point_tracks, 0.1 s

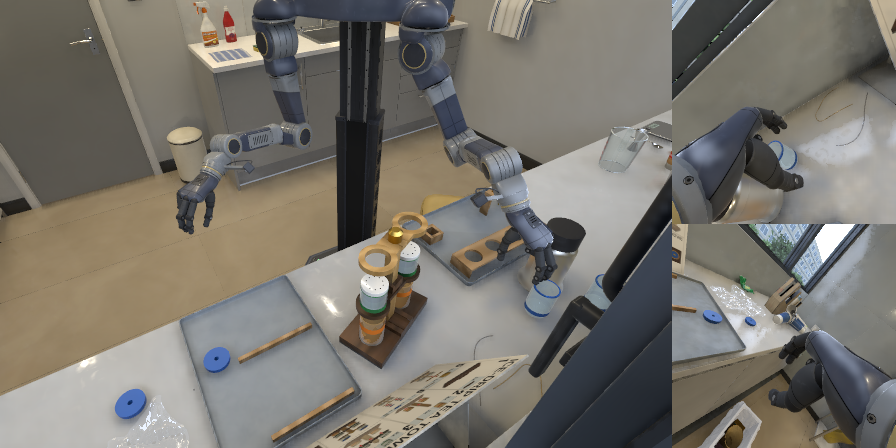R -372 4 994, -16 94 29, -38 21 -90, 50, tips 15 14 124, 24 80 125, 6 79 125, -10 40 66, -21 39 60. L 420 98 847, 2 82 57, -57 -46 68, 78, tips 14 0 125, 24 -93 125, 6 -93 125, -10 -40 66, -22 -39 59. Base. Camera 800, -1 -77 -64
0: (199.2, 181.1, 0.959)
1: (205.8, 221.8, 1.026)
2: (187.1, 227.6, 0.962)
3: (0.015, 0.014, 0.124)
4: (0.024, 0.080, 0.125)
5: (0.006, 0.079, 0.125)
6: (-0.010, 0.040, 0.066)
7: (-0.021, 0.039, 0.060)
10: (533.3, 222.6, 0.779)
11: (499.6, 254.7, 0.880)
12: (538.8, 277.6, 0.813)
13: (0.014, 0.000, 0.125)
14: (0.024, -0.093, 0.125)
15: (0.006, -0.093, 0.125)
16: (-0.010, -0.040, 0.066)
17: (-0.022, -0.039, 0.059)
base: (0.000, 0.000, 0.000)

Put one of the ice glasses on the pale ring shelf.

3: (0.014, 0.013, 0.124)
5: (0.005, 0.080, 0.125)
10: (552.2, 230.3, 0.783)
11: (514.5, 260.0, 0.886)
12: (556.4, 282.4, 0.826)
13: (0.015, 0.000, 0.125)
